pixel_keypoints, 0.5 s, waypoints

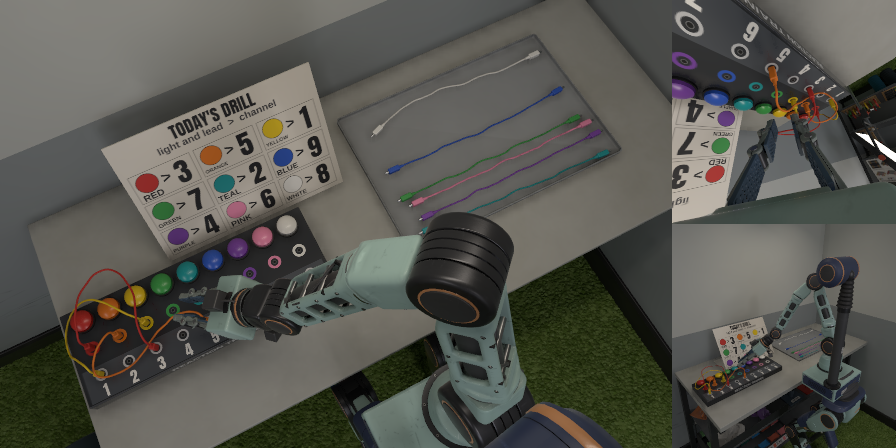R -274 156 1042, -72 11 69, -19 92 -34, 26. Base. Camera 1178, -1 -35 -94

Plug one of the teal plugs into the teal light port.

R417495469408487497393516499
